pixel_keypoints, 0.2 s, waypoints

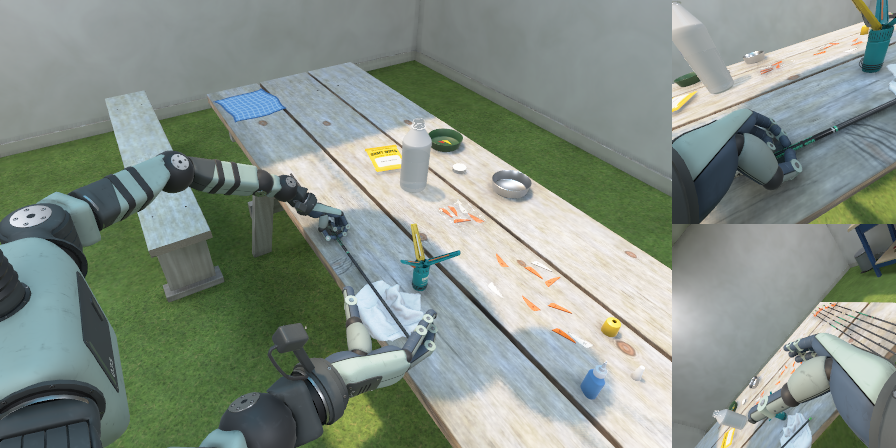R 62 97 525, 21 -64 73, 95 30 -1, 81, tips 13 -10 103, 18 89 104, 3 90 105, -11 90 102. L 9 42 1214, 30 95 13, -89 33 -33, 0, tips 16 -27 90, 17 -42 91, 5 -37 55, -9 -36 48. Camera 1571, -3 -77 -64

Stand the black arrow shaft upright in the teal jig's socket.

R536764501511602501592641501 L489453493500518493503515491t500497499i500503498m500500500r501500500
